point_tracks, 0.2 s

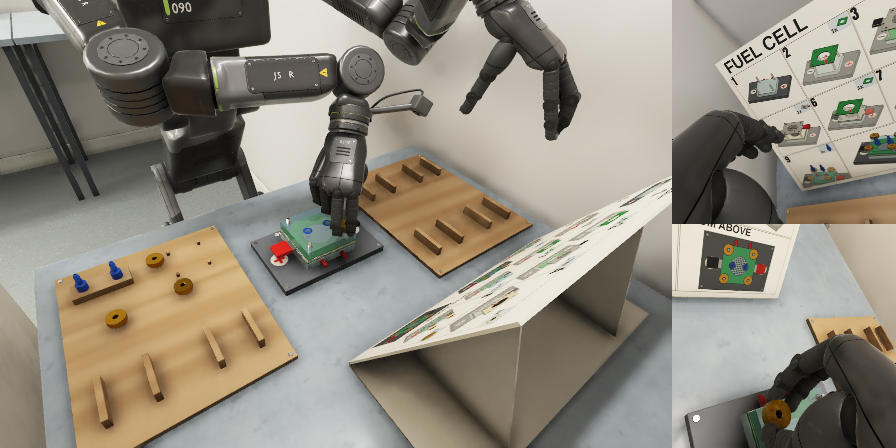R 18 -3 605, -2 76 65, -21 63 -75, 17, tips 16 30 124, 24 62 125, 5 62 125, -10 42 56, -22 42 51. L 236 -146 516, -3 77 64, -80 -40 44, 96, tips 15 12 123, 21 -106 124, 4 -106 125, -13 -107 122, -28 -105 102. Base. Camera 446, 3 -77 -64
0: (349.8, 155.5, 0.528)
1: (348.3, 214.2, 0.619)
2: (344.0, 228.4, 0.591)
3: (0.016, 0.030, 0.124)
4: (0.024, 0.062, 0.125)
5: (0.005, 0.062, 0.125)
6: (-0.010, 0.042, 0.056)
7: (-0.022, 0.042, 0.051)
10: (541.3, 18.6, 0.439)
11: (467.0, 105.2, 0.541)
12: (552.4, 128.7, 0.490)
13: (0.015, 0.012, 0.123)
14: (0.021, -0.106, 0.124)
15: (0.004, -0.106, 0.125)
16: (-0.013, -0.107, 0.122)
17: (-0.028, -0.105, 0.102)
base: (0.000, 0.000, 0.000)

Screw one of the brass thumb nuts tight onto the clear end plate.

0: (348.8, 155.5, 0.529)
1: (349.2, 217.8, 0.613)
2: (341.1, 224.7, 0.599)
3: (0.017, 0.045, 0.119)
4: (0.022, 0.052, 0.122)
5: (0.005, 0.056, 0.122)
6: (-0.010, 0.042, 0.057)
7: (-0.021, 0.041, 0.052)
10: (540.8, 18.7, 0.439)
11: (466.7, 105.3, 0.541)
12: (552.1, 128.7, 0.490)
16: (-0.013, -0.106, 0.122)
